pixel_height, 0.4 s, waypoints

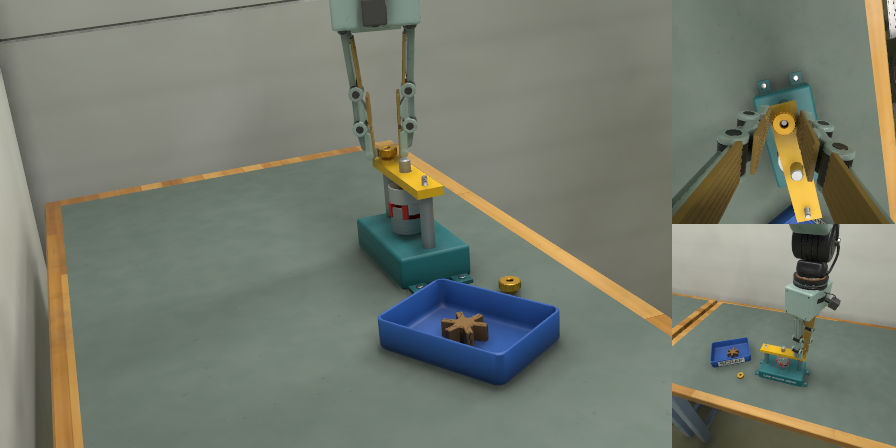R 37 348 1253, 0 100 0, 100 0 -7, 34. Camera 510, -3 35 94, 100 10 0

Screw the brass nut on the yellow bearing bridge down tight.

R385139161500495500484
